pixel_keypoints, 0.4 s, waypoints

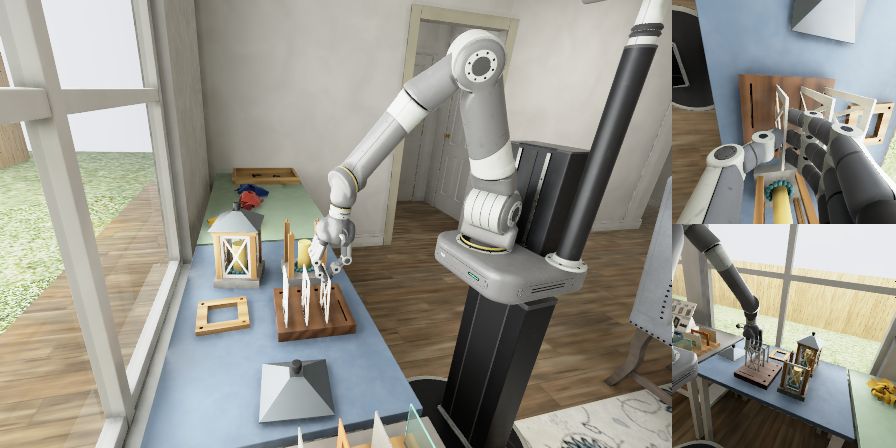R -27 138 976, -21 92 33, -95 -11 -29, 0, tips 0 -12 176, 30 11 178, 0 11 178, -30 10 178. Base. Camera 665, 6 -93 -36

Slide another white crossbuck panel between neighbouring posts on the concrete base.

R498500489t500510496i500494497m500493497r500494497 B500500500
